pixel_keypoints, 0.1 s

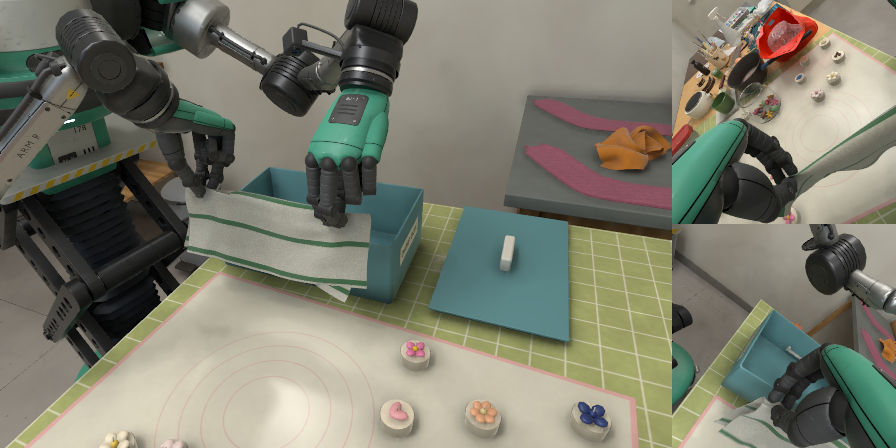R -179 -51 598, 6 84 54, 42 -51 75, 0, tips 15 40 123, 24 53 125, 7 54 124, -10 43 56, -22 42 51. L 2 -14 521, 6 84 54, 42 -51 75, 0, tips 17 -43 122, 23 -58 125, 6 -56 123, -10 -43 56, -22 -42 51. Base. Camera 458, -5 -84 -53

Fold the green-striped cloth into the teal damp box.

R354262513370403511379394511t503516494i497492497m499492496r500500500l501500500 L499273522512422514506433514t501488495i499510496m500506497r499500500l500500500 B500500500
